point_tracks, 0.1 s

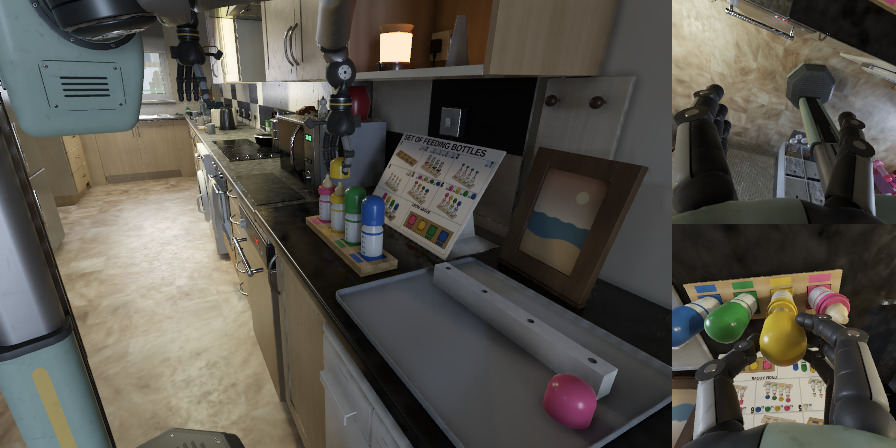R 11 -157 954, 0 93 37, -41 -34 85, 46, tips 0 -33 144, 23 22 146, 0 30 146, -23 21 147. L -411 -376 1037, 0 93 37, 63 29 -72, 126, tips 0 76 145, 23 -74 147, 0 -74 147, -23 -74 147. Base. Camera 1331, 0 -93 -37
0: (339.3, 119.3, 0.909)
1: (344.2, 167.6, 0.926)
2: (334.0, 162.8, 0.981)
3: (0.000, -0.033, 0.144)
4: (0.023, 0.022, 0.146)
5: (0.000, 0.030, 0.146)
6: (-0.023, 0.021, 0.147)
10: (189.6, 50.7, 0.992)
11: (205.0, 96.5, 0.985)
12: (187.7, 95.1, 1.090)
13: (0.000, 0.076, 0.145)
14: (0.023, -0.074, 0.147)
15: (0.000, -0.074, 0.147)
16: (-0.023, -0.074, 0.147)
base: (0.000, 0.000, 0.000)

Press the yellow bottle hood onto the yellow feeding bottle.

0: (339.3, 119.2, 0.909)
1: (342.9, 167.0, 0.933)
2: (335.1, 163.2, 0.975)
3: (0.000, -0.007, 0.136)
4: (0.023, 0.007, 0.141)
5: (0.000, 0.017, 0.143)
6: (-0.023, 0.006, 0.142)
10: (189.6, 50.7, 0.993)
11: (205.0, 96.5, 0.985)
12: (187.6, 95.1, 1.090)
